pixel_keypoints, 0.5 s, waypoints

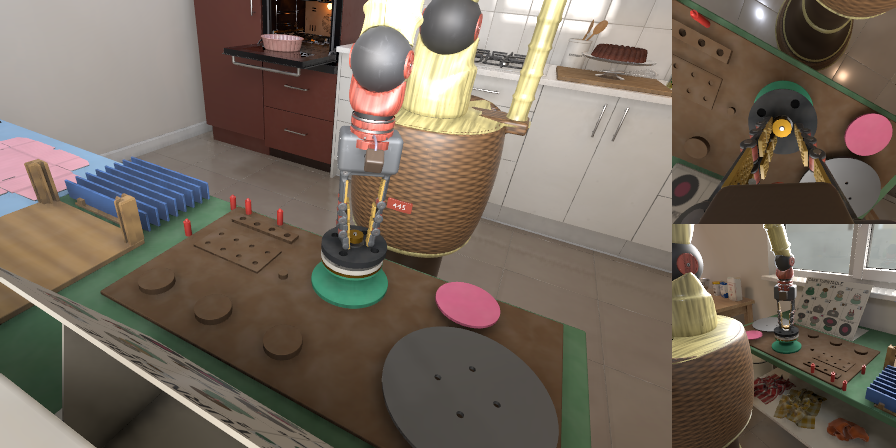R 37 16 661, -9 85 52, 100 6 7, 35. Camera 483, 7 -85 -53

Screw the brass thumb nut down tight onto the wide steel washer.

R528405495506502497534504496
